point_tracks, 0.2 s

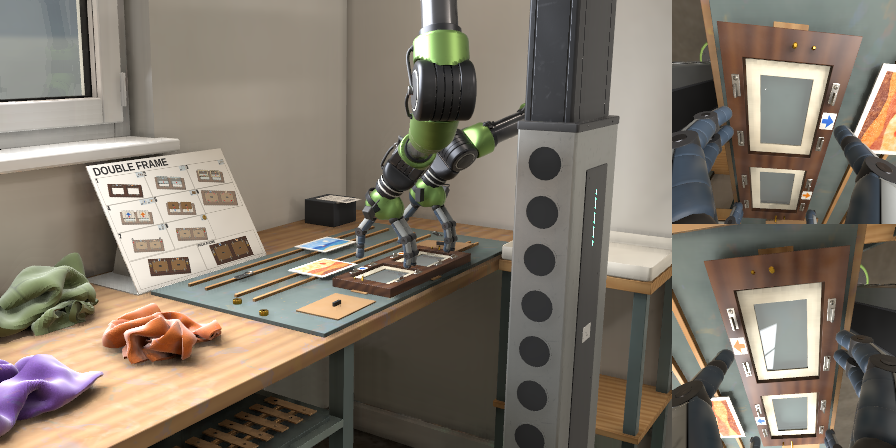R 213 42 1936, -2 98 18, 82 12 -56, 112, tips 0 -65 145, 12 64 147, -12 63 147. L 107 71 1792, 2 97 24, -81 -12 57, 112, tips 0 65 145, 12 -64 146, -12 -64 146. Base. Camera 508, 0 -98 -21
0: (426.4, 190.7, 1.914)
1: (400.4, 237.0, 1.973)
2: (449.1, 244.4, 1.899)
3: (0.000, -0.065, 0.145)
4: (0.012, 0.064, 0.147)
5: (-0.012, 0.063, 0.147)
10: (383.3, 201.9, 1.763)
11: (358.9, 250.8, 1.829)
12: (409.6, 259.5, 1.754)
13: (0.000, 0.065, 0.145)
14: (0.012, -0.064, 0.146)
15: (-0.012, -0.064, 0.146)
base: (0.000, 0.000, 0.000)

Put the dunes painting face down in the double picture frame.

0: (425.2, 189.7, 1.910)
1: (400.0, 235.9, 1.972)
2: (448.7, 243.2, 1.898)
10: (384.7, 199.7, 1.767)
11: (358.9, 249.1, 1.830)
12: (409.7, 257.7, 1.754)
14: (0.012, -0.065, 0.146)
